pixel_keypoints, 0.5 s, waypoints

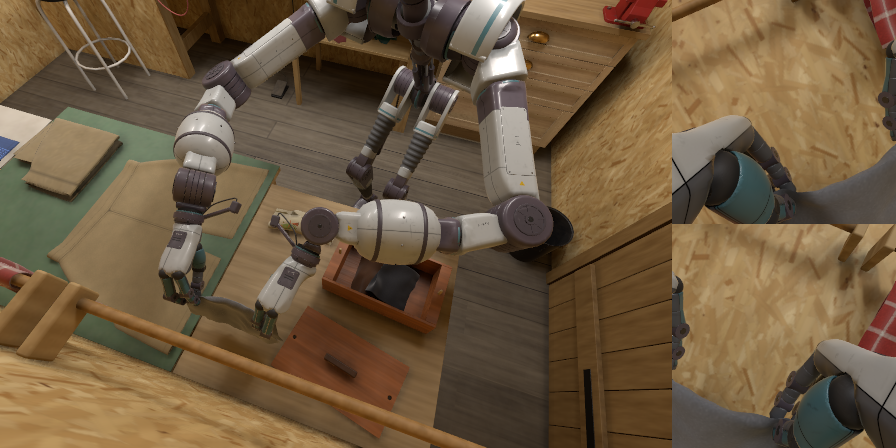R -332 167 737, 1 87 49, -26 48 -84, 0, tips 22 50 152, 33 67 154, 6 62 152. L -160 222 717, -34 76 55, 26 -49 83, 0, tips 22 -51 153, 30 -69 155, 6 -68 154. Camera 1690, 2 -48 -88

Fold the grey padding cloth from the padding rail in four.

R350546535365601536358613529t503526489i496482492m501495497 L446595537436638537431651530t501488496i499509497m500502500
